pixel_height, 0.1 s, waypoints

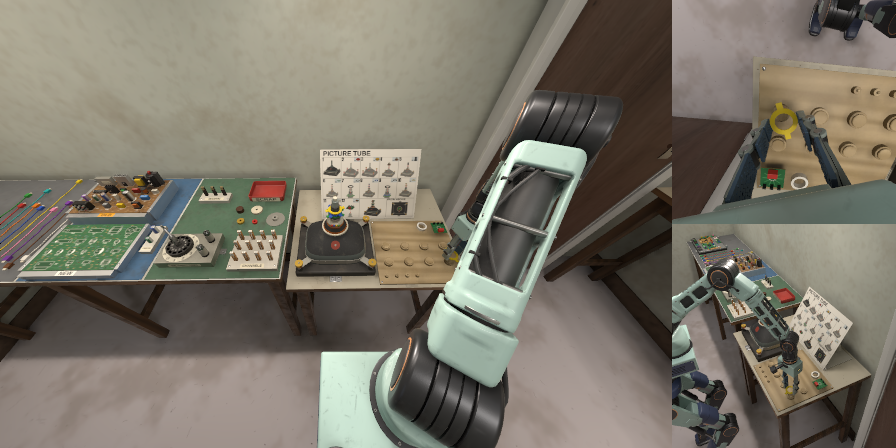R 431 687 462, 0 100 0, -93 0 -37, 45. Base. Camera 752, 0 75 66, 100 0 0

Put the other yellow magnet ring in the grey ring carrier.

R451247091500501501497 B499500500
